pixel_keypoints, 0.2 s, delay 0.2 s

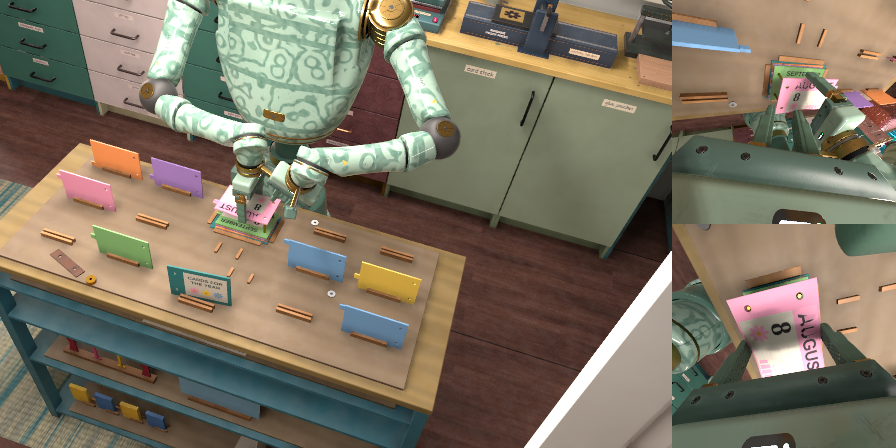R -217 -48 1534, -9 69 72, -30 67 -68, 94. L -129 -55 1426, -39 32 86, -82 -55 -17, 24. Base. Camera 1166, 10 -69 -72

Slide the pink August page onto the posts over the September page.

R414419502422453501406493504 L462435500 B500500500
